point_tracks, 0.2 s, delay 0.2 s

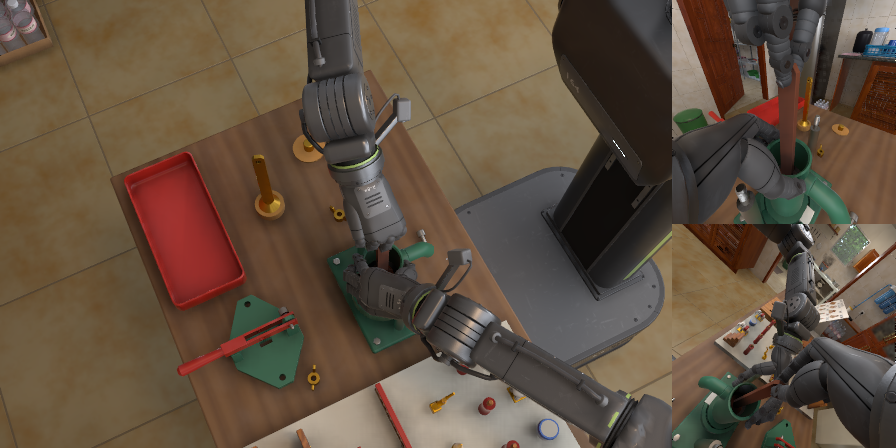R 61 16 964, 3 39 92, 42 83 -36, 0, tips 13 32 105, 14 43 105, 5 38 53, -8 35 47, -18 35 43. L 68 57 1063, 7 -29 95, 100 6 -6, 55, tips 13 -10 105, 18 -79 107, 3 -75 105, -10 -75 102, -23 -76 91. Base. Camera 1148, -3 -39 -92
0: (385.7, 195.5, 0.853)
1: (379.1, 228.7, 0.967)
2: (386.0, 241.8, 0.960)
3: (0.013, 0.032, 0.105)
4: (0.014, 0.043, 0.105)
5: (0.005, 0.038, 0.053)
6: (-0.008, 0.035, 0.047)
7: (-0.018, 0.035, 0.043)
10: (382.1, 296.0, 0.949)
11: (409.8, 265.0, 1.061)
12: (356.8, 261.5, 1.066)
13: (0.013, -0.010, 0.105)
14: (0.018, -0.079, 0.107)
15: (0.003, -0.075, 0.105)
16: (-0.010, -0.075, 0.102)
17: (-0.023, -0.076, 0.091)
base: (0.000, 0.000, 0.000)

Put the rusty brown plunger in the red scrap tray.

0: (392.6, 158.4, 0.777)
1: (384.5, 199.1, 0.891)
2: (392.0, 213.1, 0.884)
3: (0.015, 0.055, 0.094)
4: (0.019, 0.020, 0.093)
6: (-0.009, 0.036, 0.047)
10: (382.6, 295.9, 0.949)
11: (404.8, 264.6, 1.062)
12: (362.4, 261.8, 1.065)
13: (0.014, -0.032, 0.100)
14: (0.017, -0.073, 0.108)
15: (0.004, -0.064, 0.104)
16: (-0.010, -0.074, 0.102)
17: (-0.023, -0.077, 0.091)
